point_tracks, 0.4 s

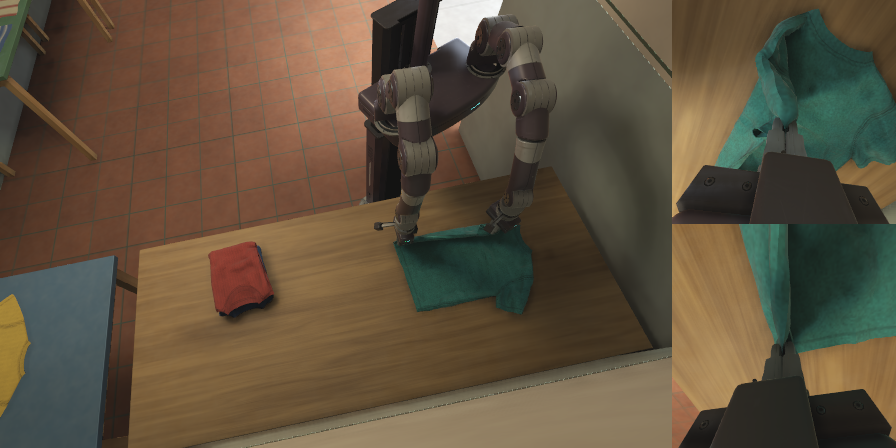R 240 62 1326, 7 43 90, 18 88 -44, 5. L 547 16 1246, 7 43 90, 50 76 -41, 6. Base. Camera 2073, -7 -43 -90
0: (403.1, 225.9, 1.218)
1: (399.1, 236.8, 1.331)
2: (400.9, 242.8, 1.320)
10: (504.8, 211.8, 1.138)
11: (495.2, 230.5, 1.241)
12: (490.2, 224.8, 1.251)
base: (0.000, 0.000, 0.000)

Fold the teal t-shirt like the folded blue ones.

0: (403.5, 227.8, 1.219)
1: (399.4, 238.2, 1.333)
2: (401.3, 244.7, 1.321)
10: (505.3, 222.9, 1.150)
11: (496.4, 240.7, 1.252)
12: (490.1, 235.4, 1.262)
